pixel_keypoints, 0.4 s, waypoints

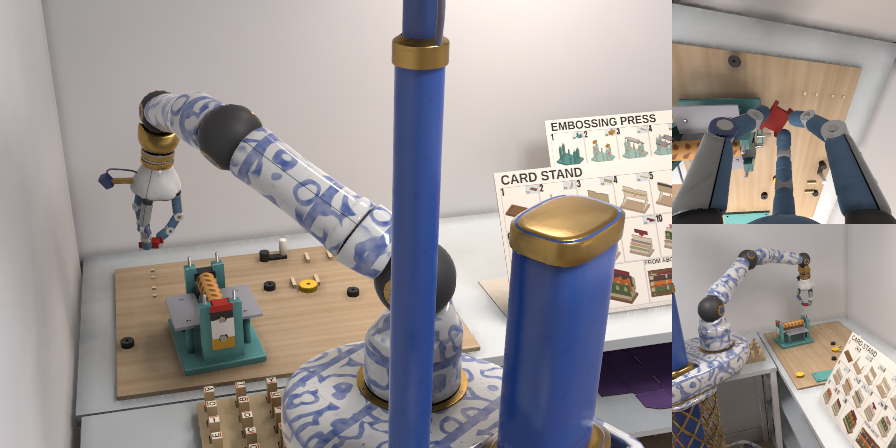R -347 18 1724, -15 86 48, 18 -46 87, 22, tips 0 -28 151, 13 7 148, -13 7 146. Base. Camera 935, -1 -91 -43

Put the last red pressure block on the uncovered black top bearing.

R366427494360520494359510486t500504499i500499499m502496499 B500500500
